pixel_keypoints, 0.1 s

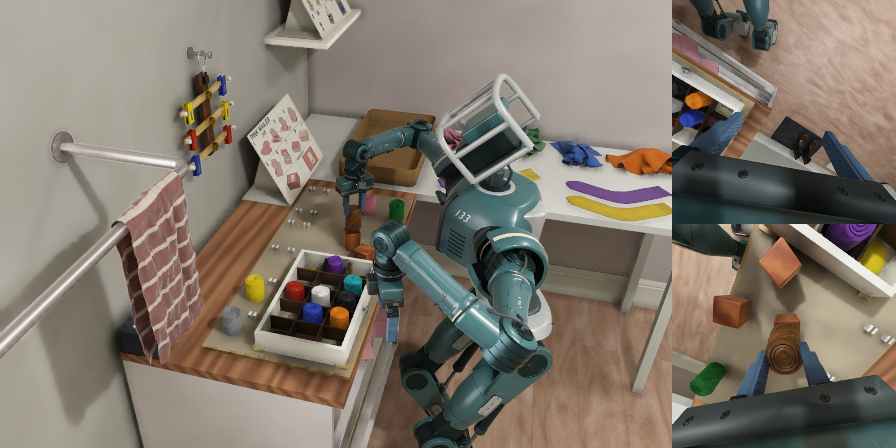R 57 -45 2028, -1 84 55, -90 23 -37, 41. L 110 203 1385, 0 84 55, 9 54 -83, 110. Base. Camera 1210, 0 -84 -54

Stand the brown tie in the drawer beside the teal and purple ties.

R519440476525488476511494477 L552572500
